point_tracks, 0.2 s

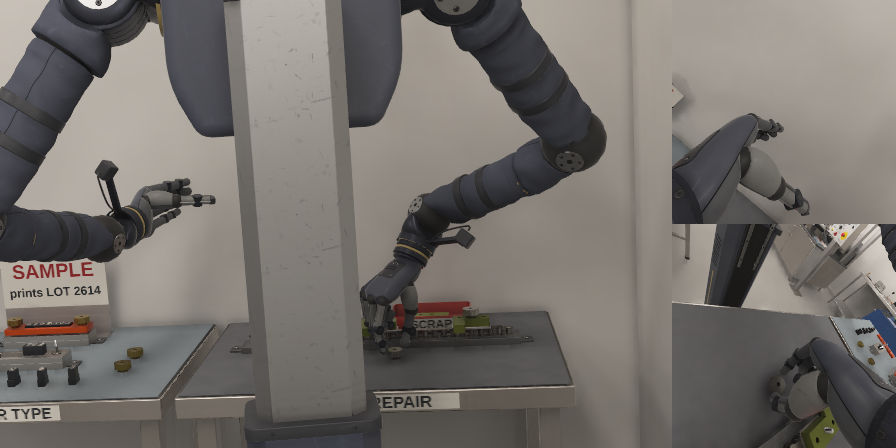R 95 194 1817, 6 98 17, -78 15 -60, 17, tips 15 25 124, 15 70 125, 6 44 73, -10 40 65, -22 39 59. L -236 -52 1882, 89 -19 42, 46 23 -86, 96, tips 15 12 123, 21 -106 124, 4 -106 125, -13 -107 122, -28 -104 102. Camera 527, -6 -98 -17
0: (389.6, 270.0, 1.797)
1: (401.9, 339.8, 1.828)
2: (384.8, 344.7, 1.806)
3: (0.015, 0.025, 0.124)
4: (0.015, 0.070, 0.125)
5: (0.006, 0.044, 0.073)
6: (-0.010, 0.040, 0.065)
7: (-0.022, 0.039, 0.059)
10: (125.8, 204.8, 1.831)
11: (207.2, 199.3, 1.832)
12: (182.9, 184.9, 1.932)
13: (0.015, 0.012, 0.123)
14: (0.021, -0.106, 0.124)
15: (0.004, -0.106, 0.125)
16: (-0.013, -0.107, 0.122)
17: (-0.028, -0.104, 0.102)

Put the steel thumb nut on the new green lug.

0: (389.8, 274.9, 1.798)
1: (400.7, 345.0, 1.828)
2: (386.6, 349.1, 1.810)
3: (0.015, 0.028, 0.124)
4: (0.015, 0.067, 0.125)
5: (0.006, 0.044, 0.074)
6: (-0.010, 0.040, 0.067)
7: (-0.021, 0.039, 0.059)
10: (125.9, 204.8, 1.831)
11: (207.3, 199.2, 1.832)
12: (182.9, 184.8, 1.932)
